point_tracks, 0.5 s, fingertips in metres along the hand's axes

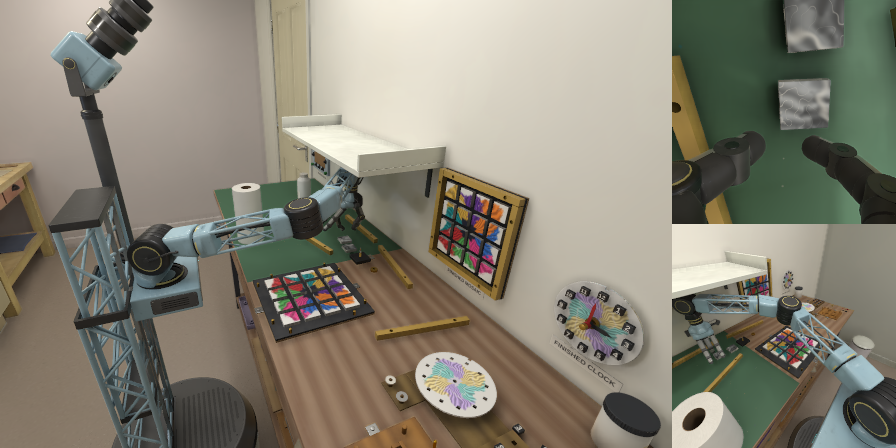R 58 10 1645, -5 91 41, -97 5 -25, 31, tips 0 -29 176, 30 120 161, 0 26 178, -30 125 157. Base. Camera 1734, 1 -91 -42
0: (349.1, 201.5, 1.596)
1: (352.5, 224.9, 1.652)
2: (342.1, 225.5, 1.639)
3 thumb: (0.000, -0.029, 0.176)
4 index: (0.030, 0.120, 0.161)
5 middle: (0.000, 0.026, 0.178)
6 ring: (-0.030, 0.125, 0.157)
base: (0.000, 0.000, 0.000)

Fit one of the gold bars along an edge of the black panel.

0: (359.3, 195.2, 1.677)
1: (362.1, 217.5, 1.736)
2: (352.8, 218.6, 1.717)
3 thumb: (0.000, -0.029, 0.175)
4 index: (0.030, 0.124, 0.158)
